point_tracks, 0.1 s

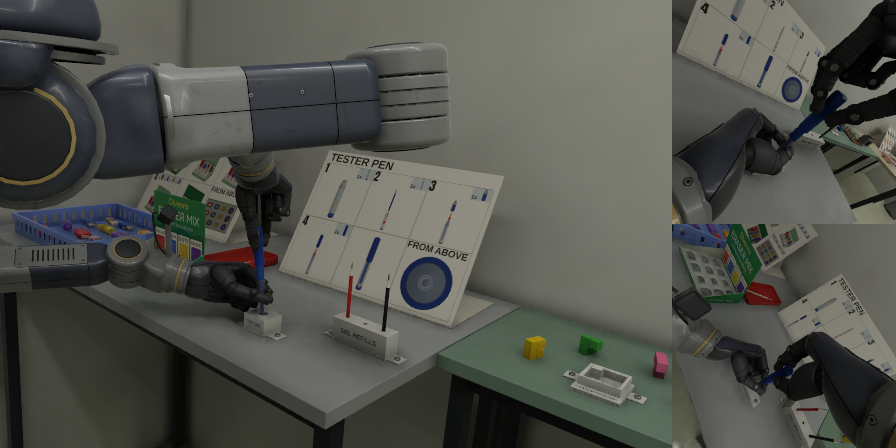R -126 25 920, 2 97 26, 10 -26 96, 6, tips 16 37 124, 24 56 126, 6 59 125, -10 43 56, -22 42 51. L -114 123 937, 77 43 -47, -57 13 -81, 0, tips 19 -44 122, 18 -49 123, 7 -45 62, -10 -43 55, -22 -42 51. Base. Camera 1248, 8 -97 -22
0: (252.2, 164.1, 0.889)
1: (254.3, 241.2, 0.908)
2: (258.1, 236.6, 0.932)
3: (0.016, 0.037, 0.124)
4: (0.024, 0.056, 0.126)
5: (0.006, 0.059, 0.125)
6: (-0.010, 0.043, 0.056)
7: (-0.022, 0.042, 0.051)
10: (215.2, 264.5, 0.993)
11: (260.7, 300.4, 0.929)
12: (268.9, 297.4, 0.945)
13: (0.019, -0.044, 0.122)
14: (0.018, -0.049, 0.123)
15: (0.007, -0.045, 0.062)
16: (-0.010, -0.043, 0.055)
17: (-0.022, -0.042, 0.051)
base: (0.000, 0.000, 0.000)

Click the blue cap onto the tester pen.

0: (252.1, 174.7, 0.894)
1: (254.8, 250.6, 0.915)
2: (257.7, 246.8, 0.934)
3: (0.019, 0.054, 0.117)
4: (0.022, 0.046, 0.122)
5: (0.006, 0.049, 0.120)
10: (211.4, 263.0, 1.002)
11: (257.1, 298.0, 0.939)
12: (265.2, 295.1, 0.956)
13: (0.021, -0.073, 0.105)
14: (0.024, -0.020, 0.104)
16: (-0.010, -0.044, 0.055)
17: (-0.021, -0.041, 0.051)
